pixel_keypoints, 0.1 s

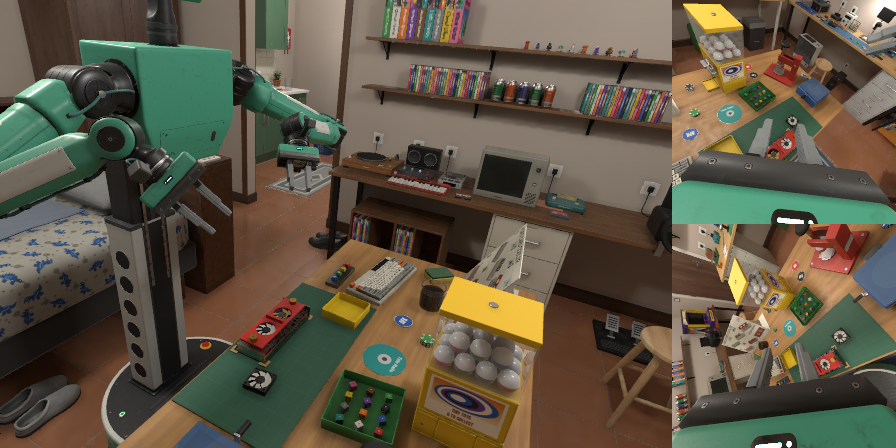R -219 -9 724, 68 64 34, -63 76 -15, 34. L -95 -101 1044, 11 87 -48, -95 -6 -31, 34. Camera 773, 8 -91 -41

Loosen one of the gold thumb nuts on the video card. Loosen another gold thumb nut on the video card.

R347454546405505540385532558 L460404504451461515471463517
